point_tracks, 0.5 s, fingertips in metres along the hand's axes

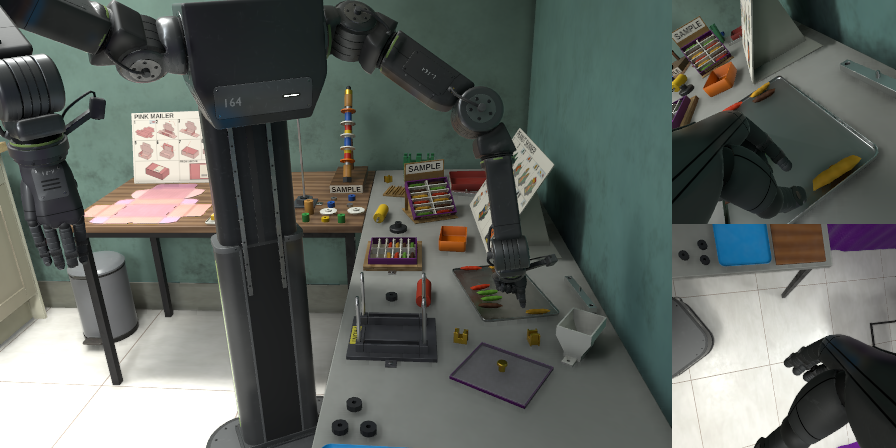R -361 4 768, -32 45 83, 41 86 -30, 81, tips 13 -10 103, 18 89 104, 3 90 105, -11 90 102, -24 88 86. L 423 172 1303, 32 88 36, -2 38 -92, 10, tips 13 -24 105, 13 -55 105, 5 -37 62, -8 -34 55, -18 -33 50. Base. Camera 716, -6 -93 -37
0: (61.3, 180.6, 0.668)
1: (58.4, 194.5, 0.783)
2: (78.3, 258.7, 0.753)
3 thumb: (0.013, -0.010, 0.103)
4 index: (0.018, 0.089, 0.104)
5 middle: (0.003, 0.090, 0.105)
6 ring: (-0.011, 0.090, 0.102)
7 little: (-0.024, 0.088, 0.086)
10: (508.7, 253.1, 1.260)
11: (521.3, 301.4, 1.289)
12: (517.8, 294.9, 1.317)
13 thumb: (0.013, -0.024, 0.105)
14 index: (0.013, -0.055, 0.105)
15 middle: (0.005, -0.037, 0.062)
16 ring: (-0.008, -0.034, 0.055)
17 little: (-0.018, -0.033, 0.050)
base: (0.000, 0.000, 0.000)

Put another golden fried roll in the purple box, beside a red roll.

0: (61.2, 180.6, 0.668)
1: (58.4, 194.5, 0.783)
2: (78.2, 258.6, 0.753)
10: (518.4, 261.3, 1.263)
11: (530.8, 309.3, 1.292)
12: (526.5, 302.8, 1.320)
14 index: (0.013, -0.054, 0.105)
